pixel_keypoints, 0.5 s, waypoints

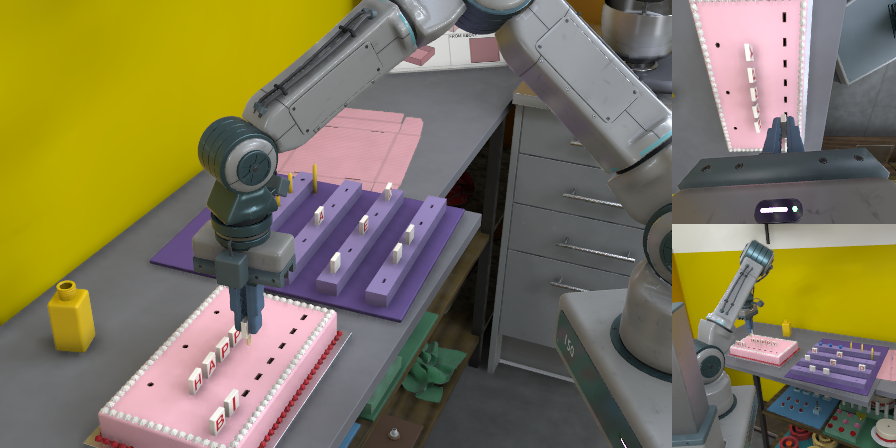R -107 117 1111, 0 86 51, 95 16 -28, 7. Base. Camera 804, 0 -86 -50

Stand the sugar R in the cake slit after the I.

R402540487399663488415669488 B500500500
